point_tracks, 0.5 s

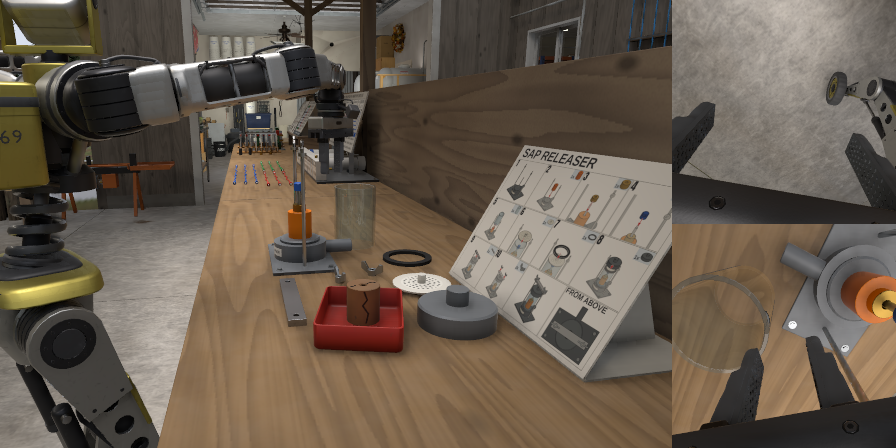R -11 -134 1185, 1 97 22, -66 17 -73, 37. L -789 -225 1366, 1 97 23, 70 16 -70, 110. Base. Camera 342, -1 -97 -23
0: (330.1, 116.0, 1.159)
1: (338.4, 166.1, 1.206)
2: (322.6, 168.3, 1.165)
10: (43.5, 97.0, 1.339)
11: (56.9, 142.9, 1.321)
12: (42.9, 140.7, 1.412)
base: (0.000, 0.000, 0.000)

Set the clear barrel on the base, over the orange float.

0: (335.2, 121.3, 1.173)
1: (344.3, 170.6, 1.219)
2: (326.5, 172.7, 1.183)
10: (43.5, 97.0, 1.339)
11: (57.0, 142.9, 1.321)
12: (42.9, 140.7, 1.412)
